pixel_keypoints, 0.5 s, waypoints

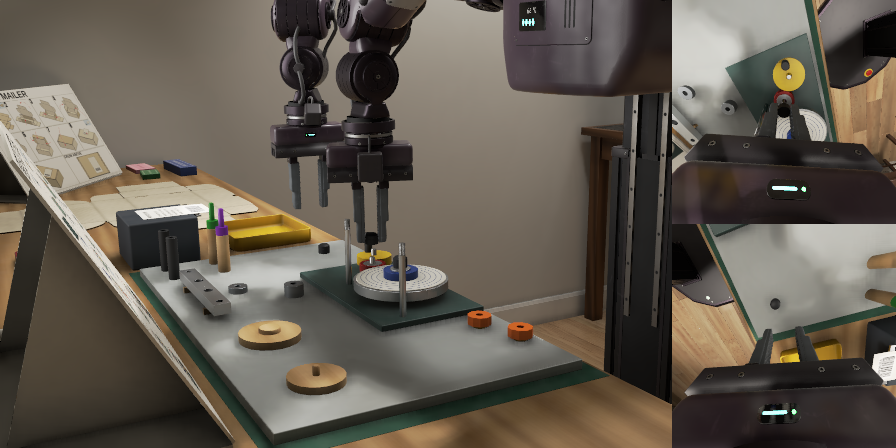R -41 -38 1278, 3 97 22, -97 8 -22, 32. L 48 11 1077, 4 97 23, 100 -3 -2, 17. Base. Camera 342, -3 -97 -23

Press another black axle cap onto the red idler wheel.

R470351500 L533392502543523502528524502 B500500500
